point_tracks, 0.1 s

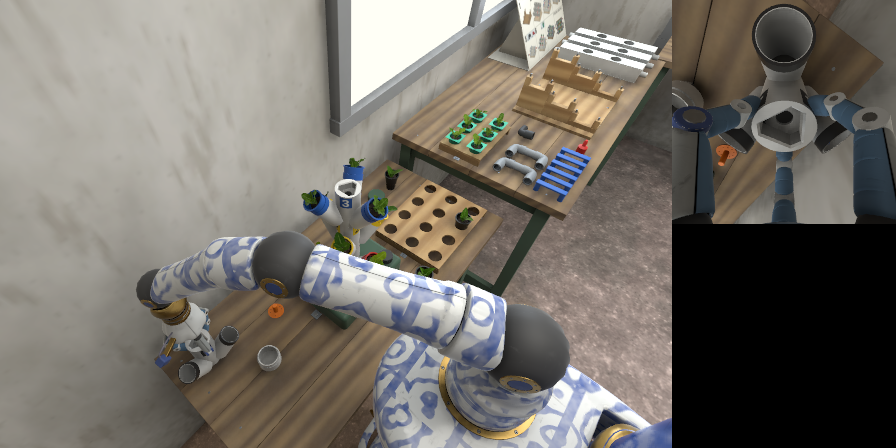R -329 283 914, 3 64 77, -75 -49 44, 48, tips 0 -31 146, 28 16 146, -28 17 146. Base. Camera 980, -3 -64 -77
0: (180.8, 318.4, 0.822)
1: (206.4, 349.8, 0.899)
2: (189.6, 332.0, 0.929)
3: (0.000, -0.031, 0.146)
4: (0.028, 0.016, 0.146)
5: (-0.028, 0.017, 0.146)
base: (0.000, 0.000, 0.000)

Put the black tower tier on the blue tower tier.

0: (179.1, 316.4, 0.815)
1: (203.2, 346.2, 0.895)
2: (190.0, 332.3, 0.919)
3: (0.000, -0.008, 0.136)
4: (0.000, 0.000, 0.131)
5: (0.000, -0.001, 0.131)
